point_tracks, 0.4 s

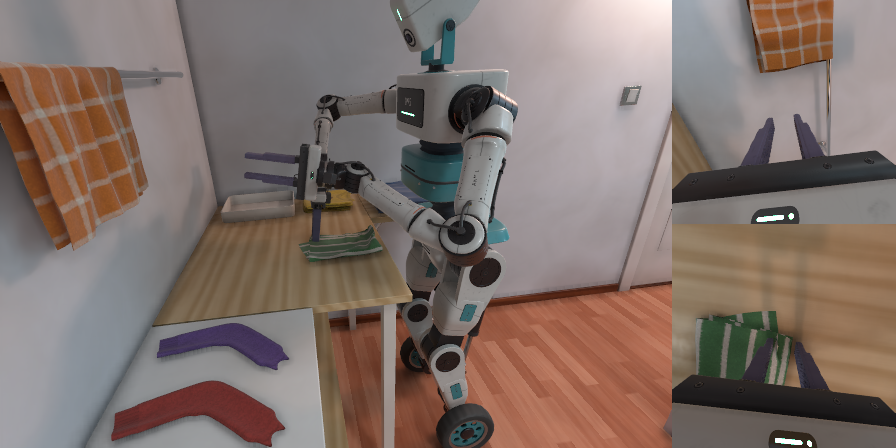R -73 41 1240, -7 95 30, -11 -31 95, 40. L -207 -141 843, -99 -11 -4, 12 -92 -37, 37. Base. Camera 1322, -6 -92 -40
0: (316.3, 201.9, 1.204)
1: (315.0, 237.5, 1.211)
2: (314.1, 231.8, 1.268)
10: (298.9, 170.5, 0.847)
11: (249.7, 153.0, 0.832)
12: (249.1, 176.2, 0.853)
base: (0.000, 0.000, 0.000)

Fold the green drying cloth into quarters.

0: (316.3, 202.8, 1.201)
1: (314.7, 237.6, 1.215)
2: (314.2, 234.2, 1.252)
10: (298.7, 170.6, 0.847)
11: (249.6, 153.1, 0.832)
12: (249.0, 176.3, 0.853)
base: (0.000, 0.000, 0.001)
